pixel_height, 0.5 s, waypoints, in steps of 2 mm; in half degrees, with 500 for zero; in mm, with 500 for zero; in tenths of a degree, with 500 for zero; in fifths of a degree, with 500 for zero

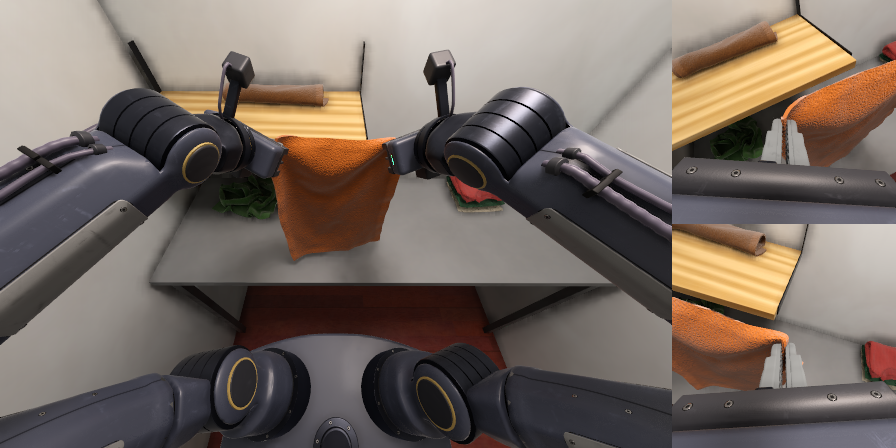R 118 240 369, -14 55 82, 93 -21 30, 4. L -116 240 370, 18 55 82, 87 30 -39, 4. Base. Head 0 52. Camera 1468, 0 79 61, 100 0 0

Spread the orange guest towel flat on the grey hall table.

R399146614499500500496 L274145614500500501496 B500352500 E501499
